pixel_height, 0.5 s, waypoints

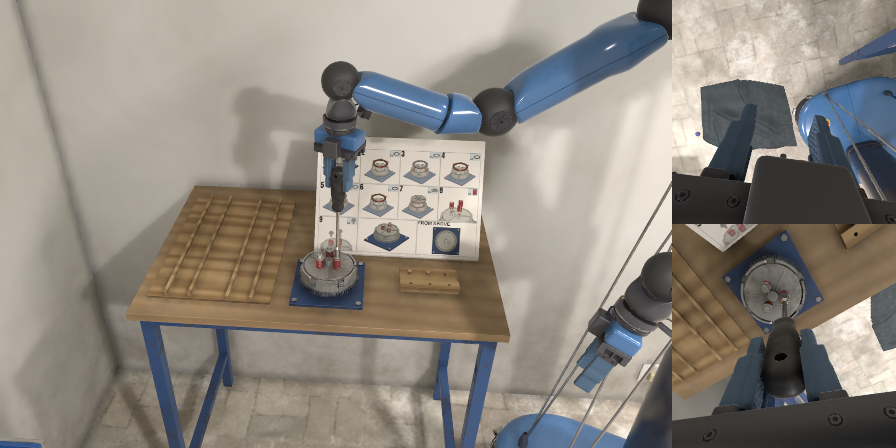R 12 630 1103, 0 100 0, 90 0 -44, 31. L 437 776 707, -34 94 -1, 42 17 89, 50. Base. Camera 920, 1 56 83, 100 -1 0

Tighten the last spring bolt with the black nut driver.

R340182290501625499491 L585372144 B500500500
